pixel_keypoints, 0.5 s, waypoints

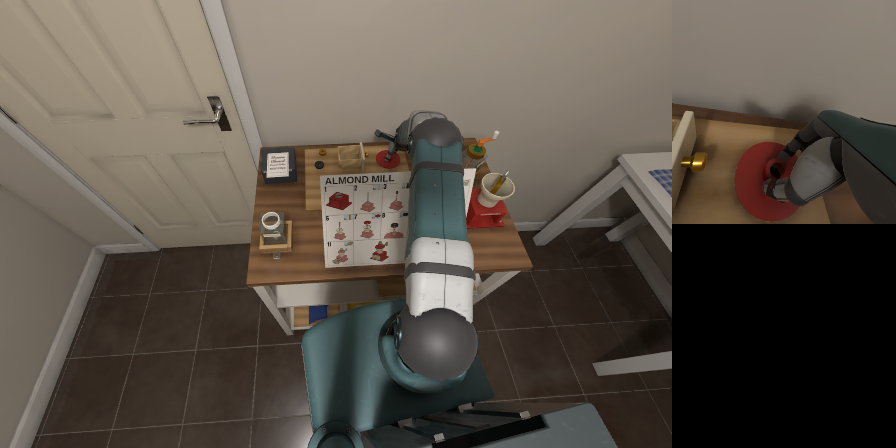R 206 -264 1121, -27 46 84, 47 -70 53, 14, tips 15 27 125, 15 67 126, 7 43 74. Base. Head -12 58. Camera 1702, 0 -52 -85

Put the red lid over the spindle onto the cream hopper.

R568358484552395489555391482t501510498i501492498m500500495 E501500
